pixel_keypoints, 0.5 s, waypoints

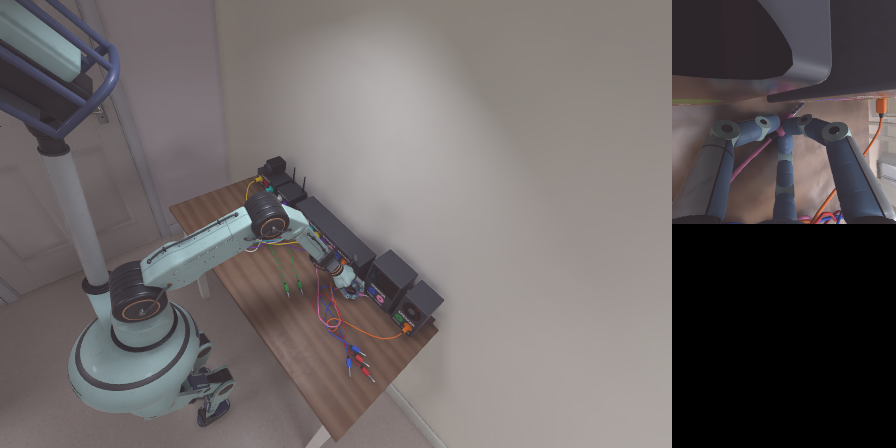R 90 275 1251, 56 65 51, 23 48 -85, 8, tips 0 -14 145, 6 4 142, -12 9 145. Base. Camera 1889, 18 -67 -72

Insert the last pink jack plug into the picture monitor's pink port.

R500579476517598477519602485t500508496i498499499m510488493 B500500500
